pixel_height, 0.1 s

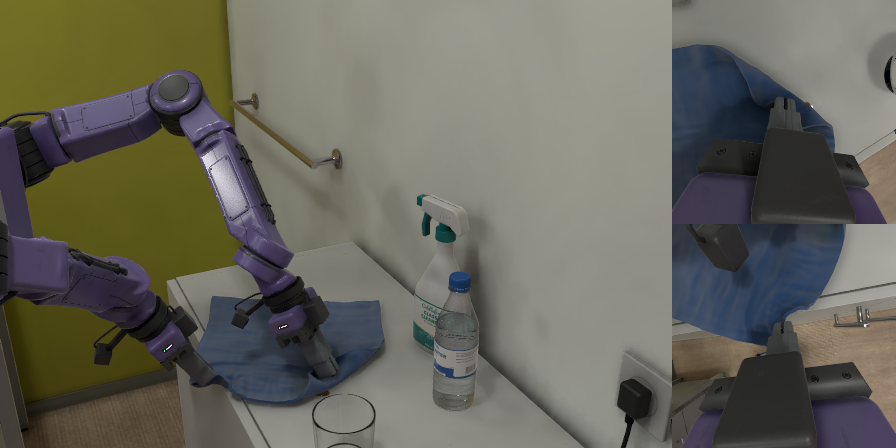R -216 691 996, 48 85 22, 41 0 -91, 2. L -24 701 1024, 45 88 -15, -31 0 -95, 3. Camera 725, -1 40 92, 100 1 0

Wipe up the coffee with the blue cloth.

R197378033500500500498 L322381019500505500497
